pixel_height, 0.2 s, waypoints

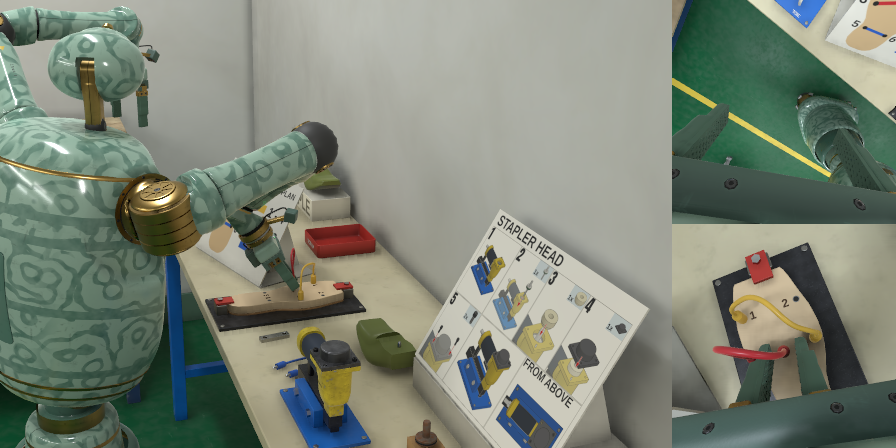R -85 803 1822, 53 84 10, 18 0 -98, 24. L -478 528 2143, 0 100 0, 66 0 -75, 110. Base. Camera 861, 0 35 94, 100 -1 0

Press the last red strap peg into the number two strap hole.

R293280057 L129116332 B500500500
